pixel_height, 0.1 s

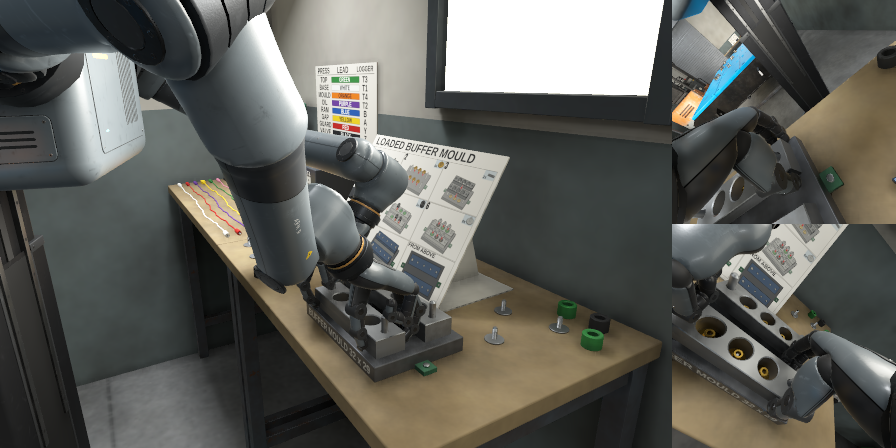R 59 362 602, 1 100 -3, 89 1 46, 49, tips 16 12 123, 26 78 125, 6 78 125, -14 43 56. L -22 365 750, 2 100 -4, 89 0 46, 49, tips 17 -14 124, 27 -79 125, 6 -79 125, -14 -42 56. Base. Camera 409, -1 30 95, 100 3 0

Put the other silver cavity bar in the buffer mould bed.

R381333047500500500508t501495500i500506500m500506500r500499502 L328291045500500500508t500506500i501494500m500494500r500500502 B500500500
